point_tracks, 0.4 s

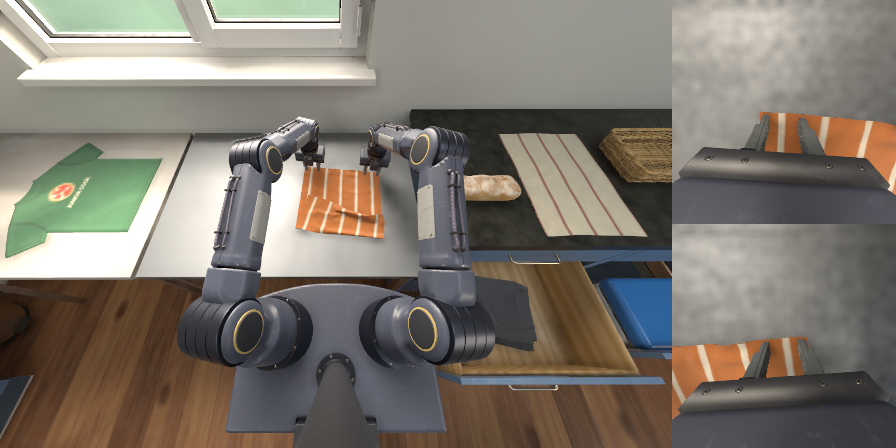R 148 -219 945, 0 34 94, 99 10 -4, 40. L -100 -240 956, 0 34 94, 99 9 -3, 40. Base. Head 0 62. Camera 1102, 0 -47 -88
0: (374.9, 153.2, 0.832)
1: (363.1, 170.5, 0.946)
2: (377.3, 171.7, 0.944)
10: (308.5, 148.5, 0.843)
11: (318.5, 167.4, 0.955)
12: (304.7, 166.2, 0.957)
base: (0.000, 0.000, 0.000)
head: (-0.001, 1.083)

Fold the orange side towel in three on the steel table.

0: (373.6, 153.5, 0.834)
1: (363.1, 170.8, 0.947)
2: (374.9, 171.9, 0.946)
10: (309.6, 149.0, 0.844)
11: (318.3, 167.8, 0.956)
12: (306.7, 166.8, 0.958)
head: (-0.002, 1.083)
